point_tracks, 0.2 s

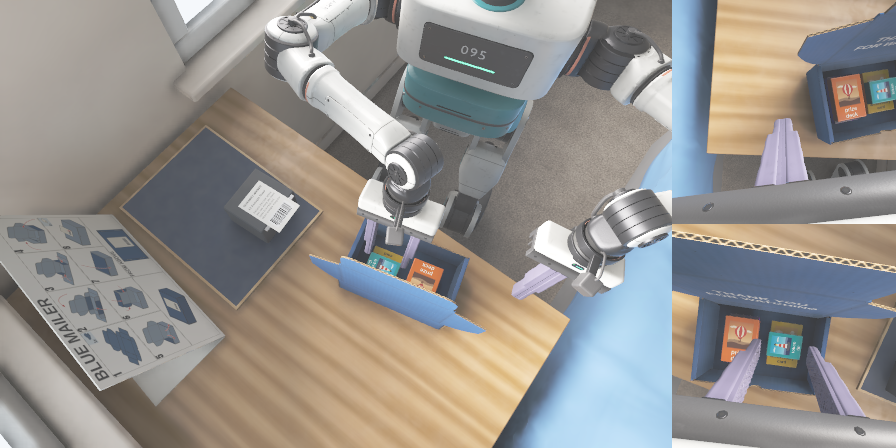R 97 54 799, -4 54 84, -91 -37 19, 60. L 333 119 766, -21 49 85, -89 -46 4, 0. Base. Camera 932, -5 -36 -93
0: (396.9, 216.7, 0.698)
1: (406.9, 259.9, 0.791)
2: (366.9, 243.7, 0.807)
10: (564.6, 261.7, 0.664)
11: (515.0, 286.7, 0.766)
12: (525.0, 291.9, 0.765)
base: (0.000, 0.000, 0.000)

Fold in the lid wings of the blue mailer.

0: (401.5, 210.9, 0.647)
1: (400.6, 253.5, 0.744)
2: (379.1, 244.8, 0.752)
10: (564.7, 261.7, 0.664)
11: (515.0, 286.7, 0.766)
12: (525.0, 291.9, 0.765)
